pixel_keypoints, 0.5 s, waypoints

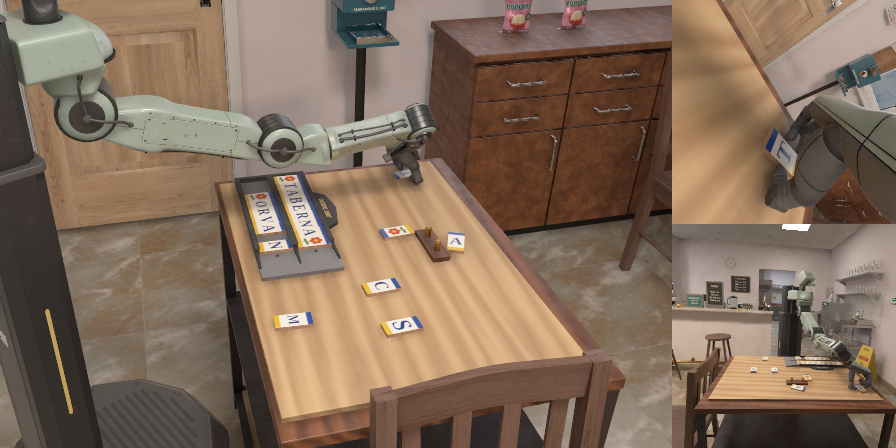R 191 -129 1993, 29 71 64, -42 -51 75, 31, tips 21 22 129, 21 91 132, 8 53 90, -13 48 79. Base. Camera 944, 1 -85 -52

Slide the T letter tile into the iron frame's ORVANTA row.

R560377502574436504567424501t501505499i501496498m500500500r500500499 B500500500
